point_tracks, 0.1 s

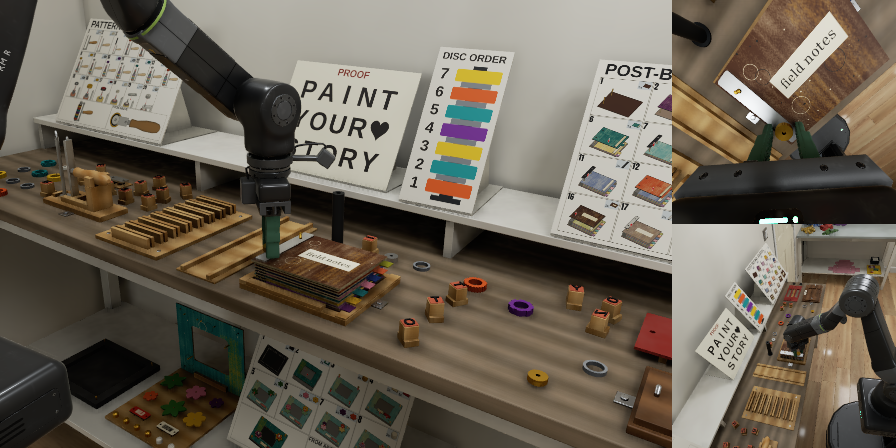R -105 34 975, -3 93 37, 24 36 -90, 31. Base. Camera 462, 2 -93 -37
0: (268.9, 172.8, 0.931)
1: (267.6, 238.2, 0.998)
2: (272.1, 250.8, 0.952)
base: (0.000, 0.000, 0.000)

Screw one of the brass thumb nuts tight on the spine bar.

0: (268.3, 172.7, 0.931)
1: (267.2, 242.0, 0.983)
2: (272.5, 246.5, 0.967)
